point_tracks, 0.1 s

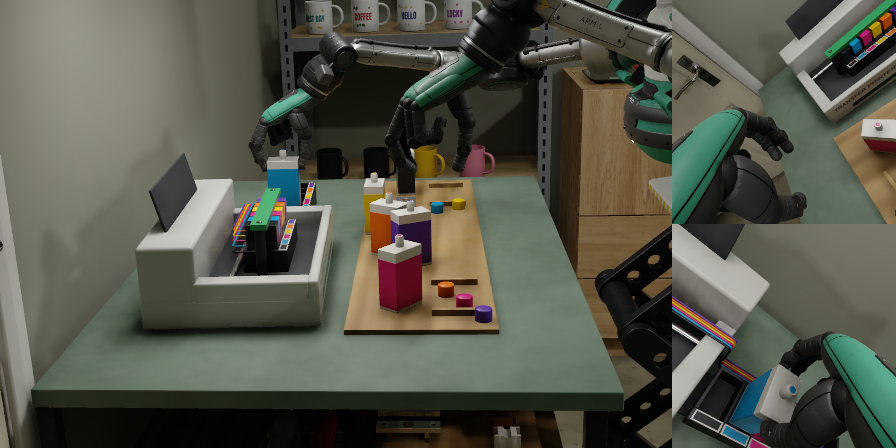R -95 -111 1731, 3 96 29, -100 1 5, 50, tips 15 14 124, 24 80 126, 6 80 125, -10 42 56, -22 42 51. L 122 -77 1191, 5 96 29, 99 -2 -10, 43, tips 15 -18 125, 24 -76 125, 6 -76 125, -10 -40 66, -21 -39 59. Base. Camera 528, -4 -96 -29
0: (279.2, 95.7, 1.697)
1: (301.7, 161.4, 1.729)
2: (262.9, 162.1, 1.733)
3: (0.015, 0.014, 0.124)
4: (0.024, 0.080, 0.126)
5: (0.006, 0.080, 0.125)
6: (-0.010, 0.042, 0.056)
7: (-0.022, 0.042, 0.051)
10: (431.7, 64.1, 1.156)
11: (458.8, 160.3, 1.187)
12: (408.1, 161.5, 1.194)
13: (0.015, -0.018, 0.125)
14: (0.024, -0.076, 0.125)
15: (0.006, -0.076, 0.125)
16: (-0.010, -0.040, 0.066)
17: (-0.021, -0.039, 0.059)
base: (0.000, 0.000, 0.000)

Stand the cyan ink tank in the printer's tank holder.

0: (279.5, 98.4, 1.698)
1: (298.0, 164.1, 1.731)
2: (267.2, 164.6, 1.734)
3: (0.017, 0.038, 0.120)
4: (0.023, 0.068, 0.124)
5: (0.006, 0.068, 0.122)
6: (-0.010, 0.042, 0.057)
7: (-0.021, 0.042, 0.051)
10: (431.8, 64.0, 1.156)
11: (458.8, 160.3, 1.187)
12: (408.3, 161.5, 1.194)
14: (0.023, -0.075, 0.125)
